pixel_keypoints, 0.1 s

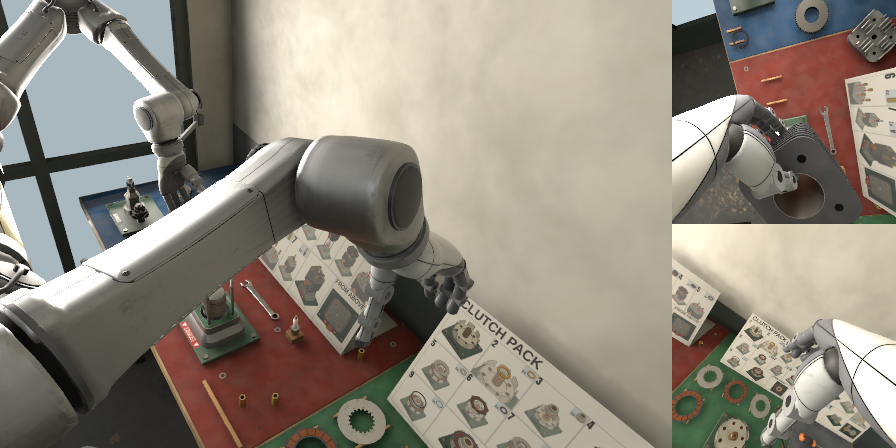R 75 102 537, -11 81 58, 80 -27 53, 104, tips 9 -10 133, 25 112 135, 7 113 135, -11 113 131. L -305 -33 1064, 62 78 8, 61 -41 -67, 49, tips 15 -26 133, 25 -92 135, 7 -92 135, -11 -94 131. Base. Camera 1757, 11 -81 -58

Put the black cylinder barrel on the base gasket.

R586506500 L340420491372479481365493476t497480495i499520498m499514498r501506499 B500500500
